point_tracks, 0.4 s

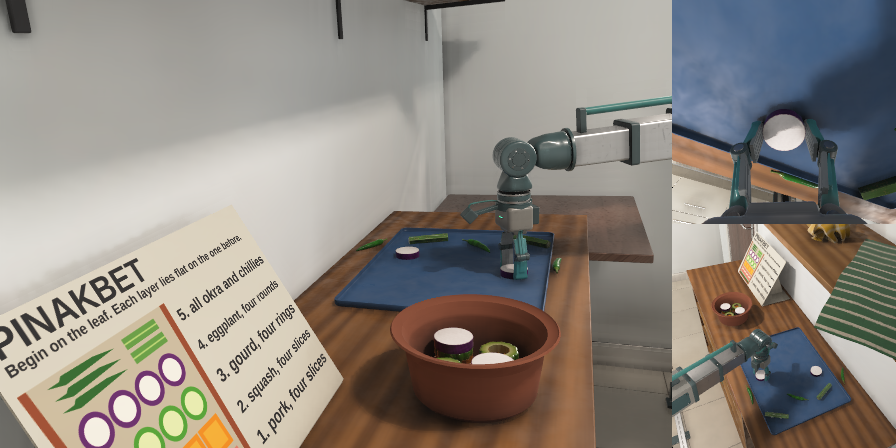R 361 89 1196, 8 96 26, -14 -25 96, 52. Base. Camera 447, -8 -96 -26
0: (512.7, 209.6, 1.164)
1: (520.2, 272.5, 1.162)
2: (505.1, 261.1, 1.230)
base: (0.000, 0.000, 0.000)

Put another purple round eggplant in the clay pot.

0: (510.6, 185.6, 1.133)
1: (518.4, 250.0, 1.131)
2: (502.8, 240.0, 1.198)
